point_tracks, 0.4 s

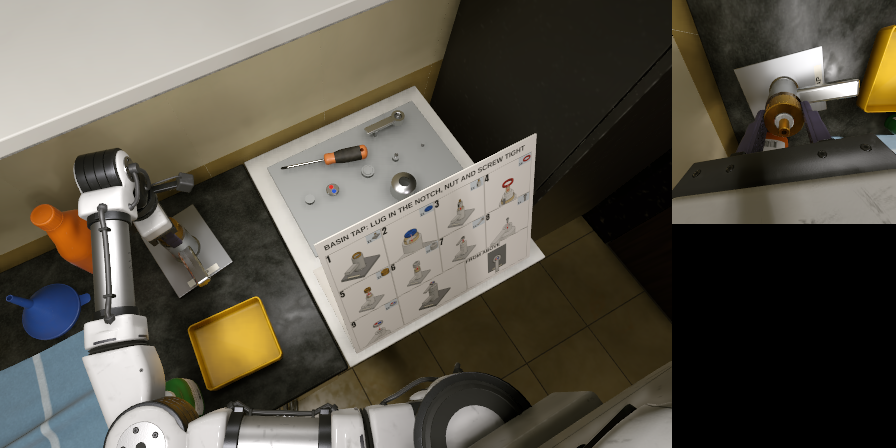R -322 13 813, 3 38 93, 60 74 -32, 47. Base. Camera 871, -1 -38 -92
0: (138.2, 203.4, 0.702)
1: (158.8, 216.9, 0.823)
2: (175.3, 242.7, 0.802)
base: (0.000, 0.000, 0.000)

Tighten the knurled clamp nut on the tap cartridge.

0: (138.0, 203.4, 0.702)
1: (163.6, 217.1, 0.823)
2: (170.5, 242.7, 0.803)
